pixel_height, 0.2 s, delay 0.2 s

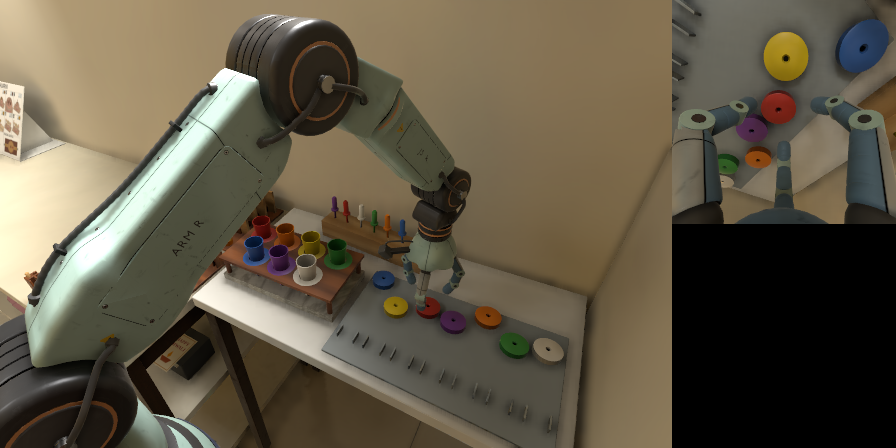R 155 586 548, 0 100 0, 42 1 91, 67, tips 0 -41 146, 36 21 147, -36 21 147. Base. Camera 644, -3 60 80, 100 5 0

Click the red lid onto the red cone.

R427290056500500499499t500500500i500500500m500500500 B500500500
